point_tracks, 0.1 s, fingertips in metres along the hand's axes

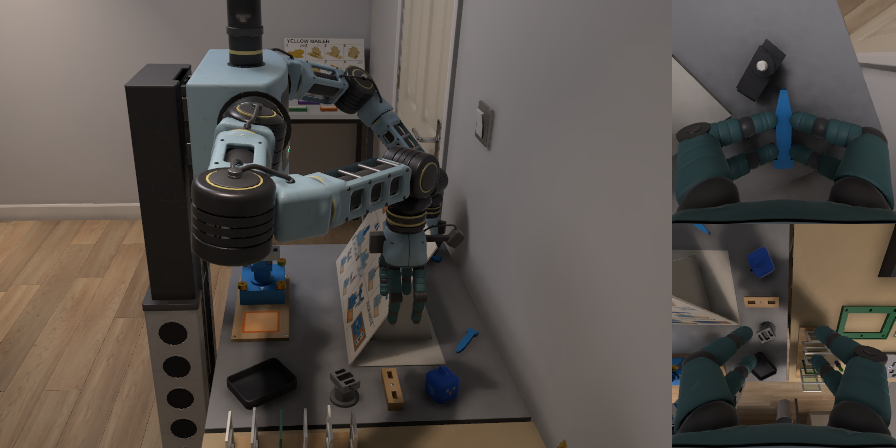R 102 124 980, -2 90 43, 8 43 -90, 63, tips 19 -40 130, 19 39 131, -19 39 130, -19 -40 131. L 233 95 1626, -2 90 43, 52 -36 78, 9, tips 18 12 108, 19 -13 108, -19 -13 108, -19 13 108. Base. Camera 1572, 2 -90 -43
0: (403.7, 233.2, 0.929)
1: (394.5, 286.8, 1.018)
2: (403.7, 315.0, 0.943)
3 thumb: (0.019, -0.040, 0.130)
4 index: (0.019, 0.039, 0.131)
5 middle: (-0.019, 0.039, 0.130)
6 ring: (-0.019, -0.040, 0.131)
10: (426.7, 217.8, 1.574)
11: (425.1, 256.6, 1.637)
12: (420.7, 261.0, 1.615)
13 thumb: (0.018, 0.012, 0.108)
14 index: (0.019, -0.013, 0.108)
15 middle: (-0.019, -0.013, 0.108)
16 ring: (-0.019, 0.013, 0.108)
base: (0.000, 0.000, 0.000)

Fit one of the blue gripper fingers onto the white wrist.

0: (404.0, 233.1, 0.929)
1: (394.6, 286.7, 1.018)
2: (403.9, 315.0, 0.943)
3 thumb: (0.019, -0.041, 0.130)
5 middle: (-0.019, 0.040, 0.130)
6 ring: (-0.019, -0.041, 0.131)
10: (426.9, 207.6, 1.562)
11: (424.5, 247.7, 1.622)
12: (421.5, 250.7, 1.606)
13 thumb: (0.018, 0.009, 0.107)
14 index: (0.019, -0.008, 0.106)
15 middle: (-0.019, -0.008, 0.106)
16 ring: (-0.019, 0.008, 0.106)
